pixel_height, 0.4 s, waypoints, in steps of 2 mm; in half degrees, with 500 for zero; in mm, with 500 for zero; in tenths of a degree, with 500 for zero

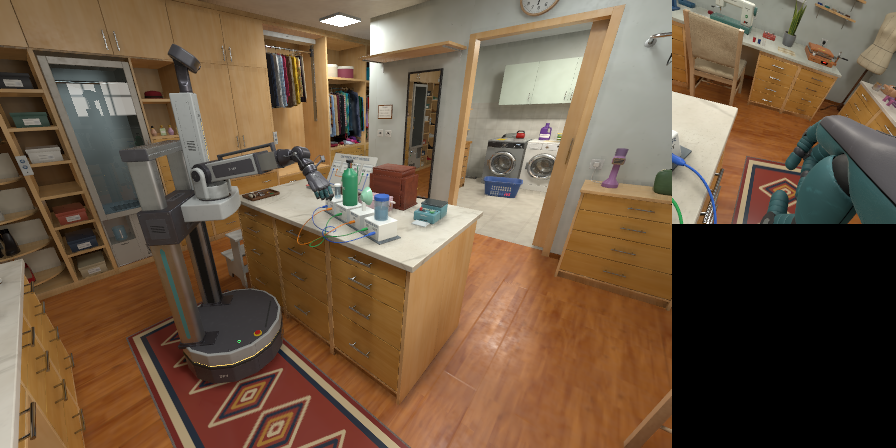R -43 364 1137, 26 96 14, 45 1 -89, 10, tips 17 27 104, 18 68 105, 6 36 86, -9 31 78, -18 32 70. Base. Camera 1475, -1 39 92, 100 3 0

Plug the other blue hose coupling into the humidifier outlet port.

R326199557500500500499t500500500i500500500m500500500r500500499l500500500
